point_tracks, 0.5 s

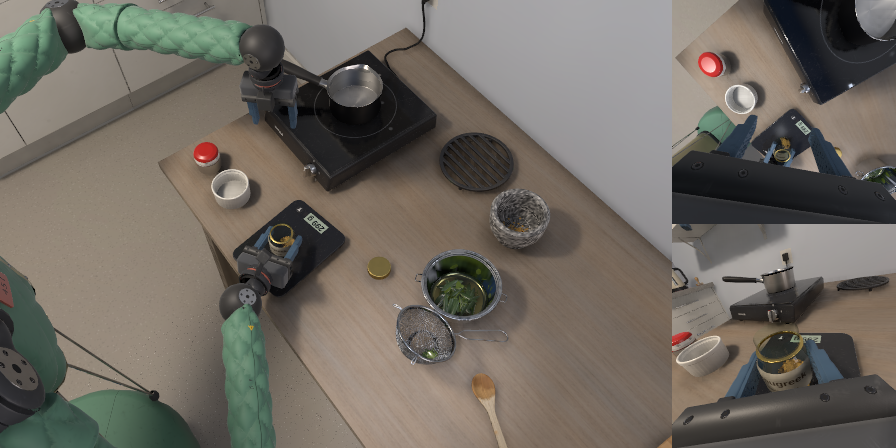R -118 30 1641, 38 -66 65, 92 30 -24, 60. L -133 -226 1580, 5 54 84, 98 12 -13, 72. Camera 1450, -4 -54 -84
0: (258.7, 273.8, 1.563)
1: (266.8, 230.9, 1.650)
2: (298.8, 241.8, 1.631)
10: (266.8, 79.4, 1.480)
11: (294.5, 120.8, 1.574)
12: (253.0, 116.4, 1.587)

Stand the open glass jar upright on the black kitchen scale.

0: (257.9, 270.7, 1.551)
1: (268.0, 228.3, 1.637)
2: (296.3, 237.9, 1.621)
10: (266.8, 79.4, 1.480)
11: (294.5, 120.8, 1.574)
12: (253.1, 116.4, 1.587)
